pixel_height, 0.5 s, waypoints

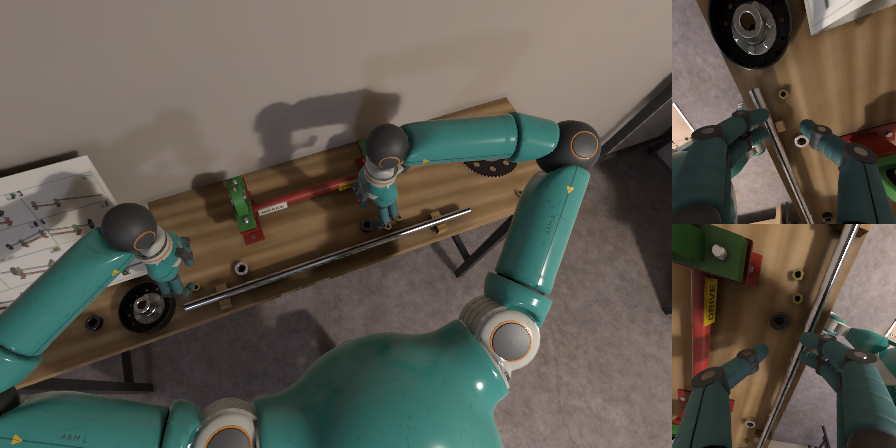R 88 731 369, -1 100 0, 65 0 -76, 34, tips 0 -26 146, 12 25 146, -12 25 147. L -297 730 224, -1 100 1, 1 -1 100, 34, tips 0 26 145, 12 -25 146, -12 -25 146. Base. Camera 841, 1 91 42, 100 -1 0

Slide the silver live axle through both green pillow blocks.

R386226089499541501501t500500500i500500500m500500500 L194294087500458498501t500500500i500499500m500499500 B500500500
